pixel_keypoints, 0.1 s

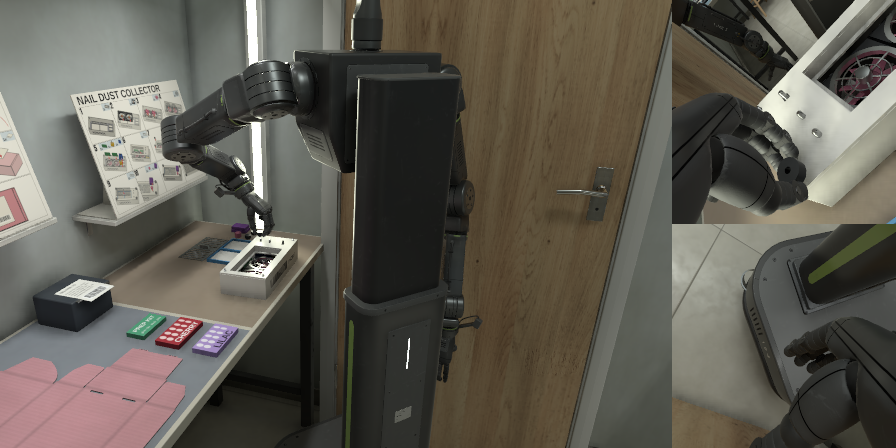R 327 403 1439, 28 60 75, -44 78 -45, 81, tips 13 -10 103, 18 89 104, 3 90 105, -11 90 102, -24 88 86. L -228 23 1486, -2 93 36, -94 -15 32, 17, tips 11 -26 105, 20 -56 104, 4 -54 105, -9 -36 47, -18 -35 43. Base. Camera 1400, 2 -93 -36

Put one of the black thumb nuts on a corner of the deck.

R606680500t500500500 L421453498415511492431510506t502500500i500498500m500497500r500500500l500500500 B500500500
